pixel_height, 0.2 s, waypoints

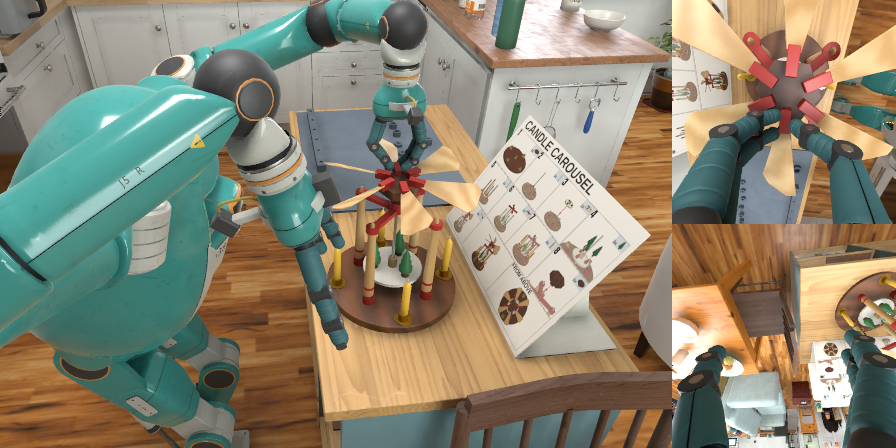R -1 389 416, 34 94 3, -8 0 100, 126, tips 0 -75 146, 12 74 147, -12 74 147. L 112 458 802, 3 100 -4, -98 2 -18, 8, tips 0 14 145, 12 -11 146, -12 -12 146. Base. Camera 728, 0 60 80, 100 -1 0

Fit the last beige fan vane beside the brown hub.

R330282339500501500500 L394162268498497499492t500493497i500506498m500503498 B500500501
